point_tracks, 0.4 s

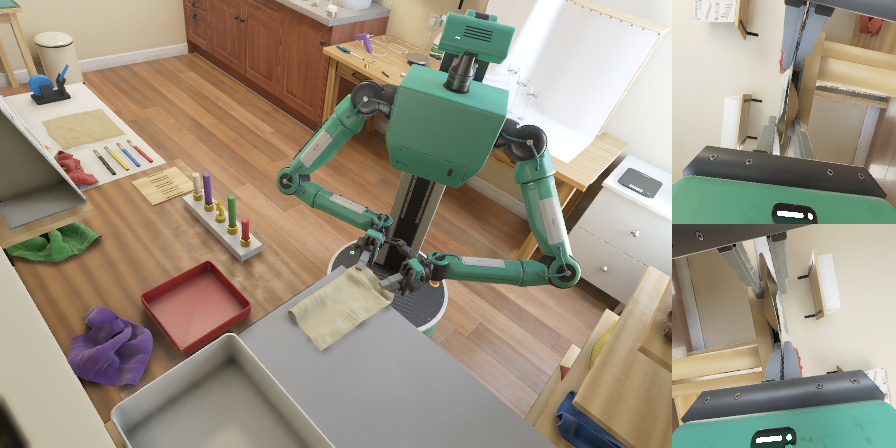R 70 132 1233, -39 58 -71, 13 -73 -67, 2. L 134 184 1194, -86 25 -45, -13 73 67, 23. Base. Camera 1727, 14 -73 -67
0: (371.6, 242.3, 1.318)
1: (357.7, 269.5, 1.240)
2: (358.9, 264.6, 1.225)
10: (413.6, 274.1, 1.247)
11: (379.8, 291.3, 1.208)
12: (382.9, 281.9, 1.179)
base: (0.000, 0.000, 0.000)

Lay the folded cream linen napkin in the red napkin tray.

0: (371.6, 242.3, 1.318)
1: (357.8, 269.3, 1.239)
2: (358.9, 264.8, 1.226)
10: (413.7, 274.0, 1.247)
11: (380.5, 289.5, 1.203)
12: (382.4, 283.6, 1.185)
